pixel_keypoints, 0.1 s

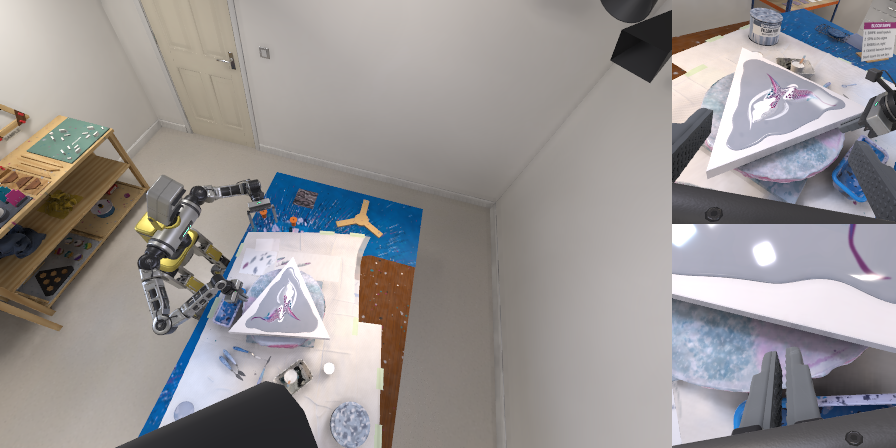R -476 392 1582, 39 56 73, -13 82 -55, 6. L -370 -4 1561, 29 95 -12, -94 26 -24, 110. Base. Camera 2489, 7 -55 -83

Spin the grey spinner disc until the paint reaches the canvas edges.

R393598476409603484406618474 L428477510421514517445505515 B500500500
